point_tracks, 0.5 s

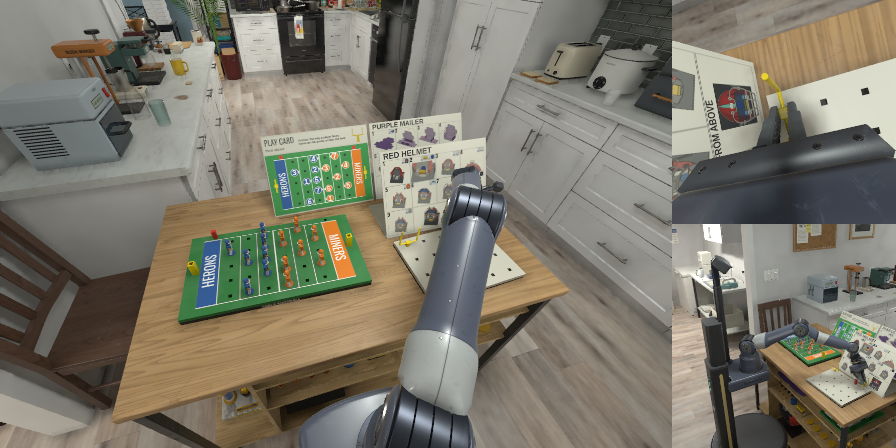R 484 -16 967, 47 51 72, 32 66 -68, 13. Base. Head -14 44. Camera 726, 0 -72 -69
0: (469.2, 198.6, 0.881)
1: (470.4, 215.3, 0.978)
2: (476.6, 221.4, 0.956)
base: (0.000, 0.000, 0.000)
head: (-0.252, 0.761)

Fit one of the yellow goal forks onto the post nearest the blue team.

0: (449.8, 186.4, 0.819)
1: (451.5, 206.6, 0.916)
2: (455.9, 210.1, 0.903)
